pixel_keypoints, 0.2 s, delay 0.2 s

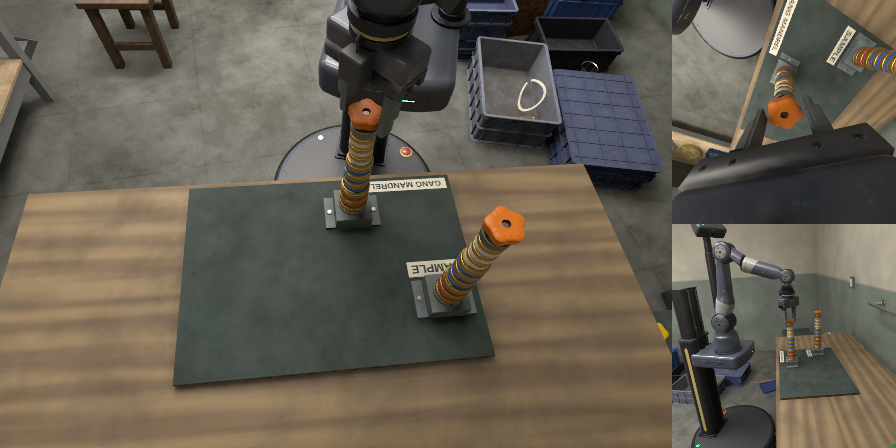R 39 -144 535, -5 47 88, 74 61 -29, 54. Base. Camera 674, 4 -47 -88

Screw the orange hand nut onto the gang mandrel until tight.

R542213499502340470556329530 B500500500
